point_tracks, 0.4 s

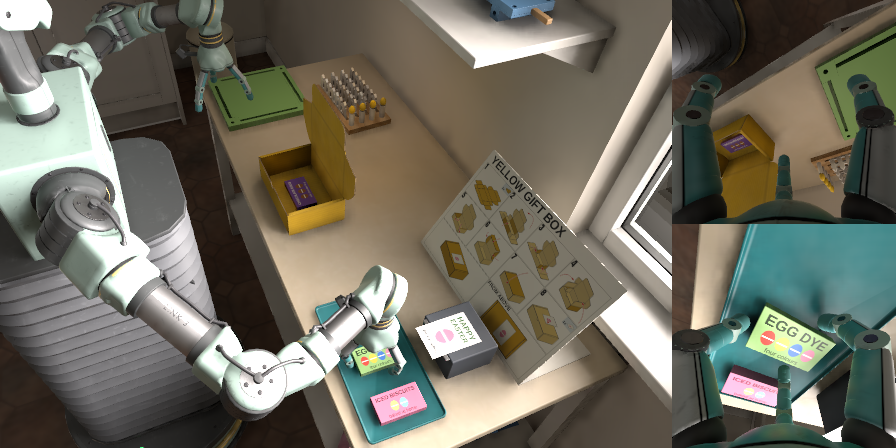R 77 278 1114, -2 67 75, 94 -25 25, 85, tips 0 -51 146, 44 25 147, -43 25 146. L -319 -361 1456, -1 69 73, -39 -67 63, 142, tips 0 82 147, 71 -41 147, -71 -41 147. Base. Camera 1036, 2 -67 -74
0: (375.9, 324.6, 1.025)
1: (348.5, 361.8, 1.101)
2: (394.1, 346.5, 1.127)
3: (0.000, -0.051, 0.146)
4: (0.044, 0.025, 0.147)
5: (-0.043, 0.025, 0.146)
10: (212.8, 52.6, 1.369)
11: (212.7, 77.9, 1.507)
12: (227.5, 108.2, 1.405)
13: (0.000, 0.082, 0.147)
14: (0.071, -0.041, 0.147)
15: (-0.071, -0.041, 0.147)
base: (0.000, 0.000, 0.000)

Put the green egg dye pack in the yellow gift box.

0: (375.4, 325.8, 1.027)
1: (349.1, 362.6, 1.104)
2: (392.6, 347.8, 1.129)
3: (0.000, -0.046, 0.146)
4: (0.040, 0.022, 0.147)
5: (-0.040, 0.022, 0.146)
10: (212.9, 52.6, 1.369)
11: (212.8, 78.0, 1.507)
12: (227.5, 108.1, 1.405)
13: (0.000, 0.083, 0.147)
14: (0.070, -0.041, 0.147)
